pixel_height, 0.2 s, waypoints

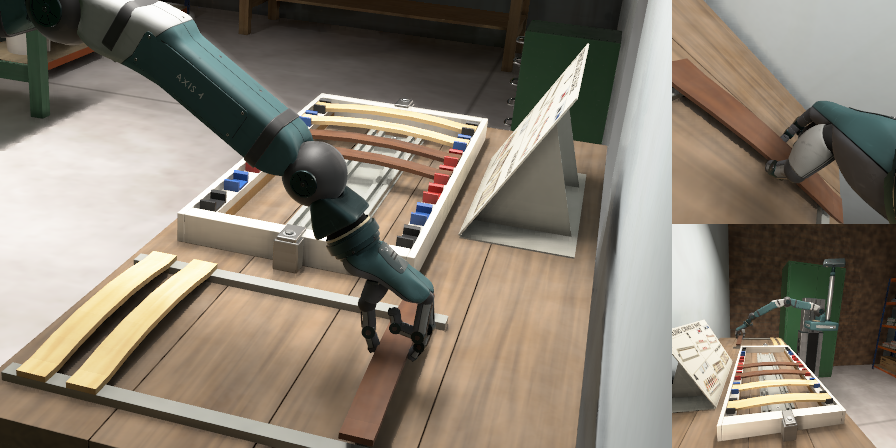R 115 597 1004, -1 100 -4, 96 0 -28, 20, tips 15 22 124, 15 69 125, 7 44 70. Base. Camera 649, 3 40 92, 100 -7 0

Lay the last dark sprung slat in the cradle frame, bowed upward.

R395312089499496500485t501516497i502486496m500500497 B500500500
